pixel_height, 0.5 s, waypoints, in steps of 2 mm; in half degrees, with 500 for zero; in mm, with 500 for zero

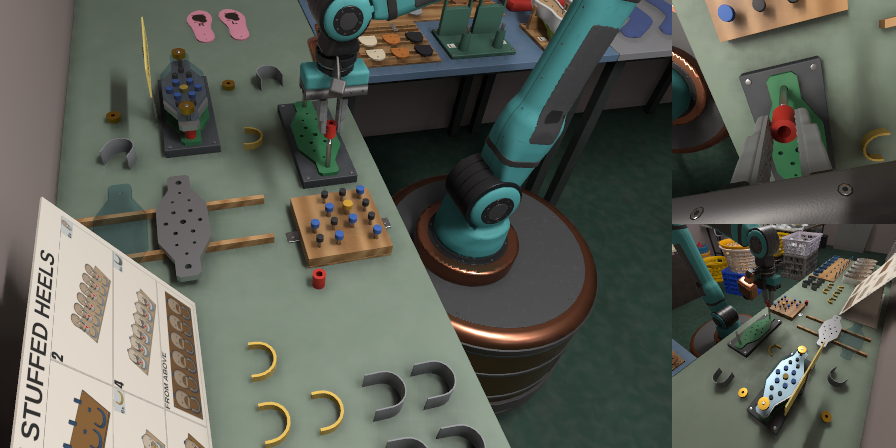R 34 625 849, 0 100 0, -96 0 -26, 21. Camera 1512, 5 72 69, 100 -7 0

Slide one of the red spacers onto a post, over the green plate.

R328148416500500500494
